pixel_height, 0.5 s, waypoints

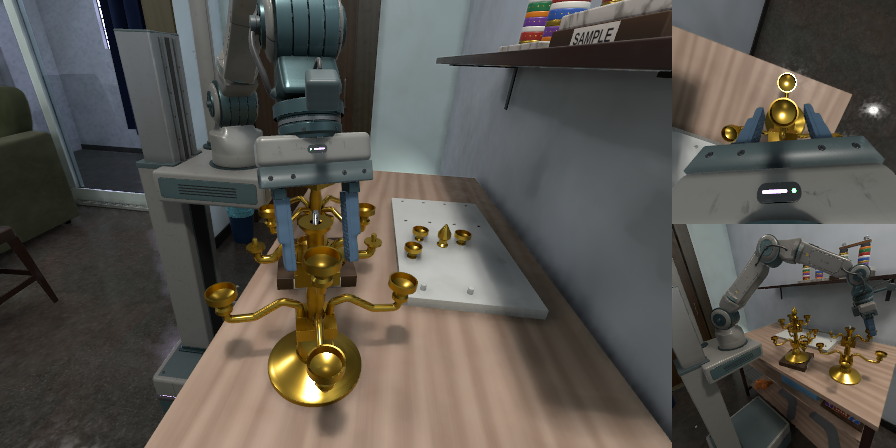R -10 183 292, 11 94 -31, -96 1 -29, 56. Base. Camera 439, 2 45 89, 100 -3 0

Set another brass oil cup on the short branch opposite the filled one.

R349188310500500500500
